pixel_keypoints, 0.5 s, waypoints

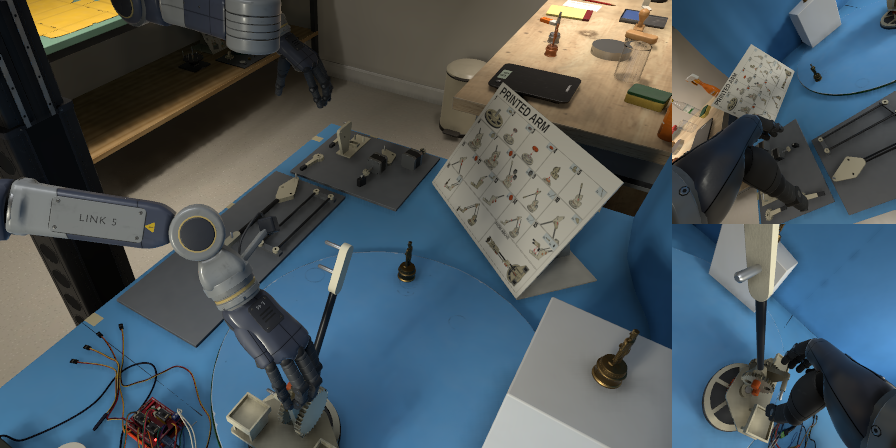R -71 208 731, -2 82 58, 83 33 -44, 65, tips 15 7 124, 21 86 125, 4 87 125, -13 88 122, -26 86 110. L -84 -295 1222, 1 76 65, -87 -31 38, 96, tips 15 12 123, 21 -106 124, 4 -106 125, -13 -107 122, -28 -104 102. Base. Camera 816, -1 -76 -65

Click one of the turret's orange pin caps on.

R456682556436745550485788550t500500500i500500500r500500500l499503499 L460233500 B500500500
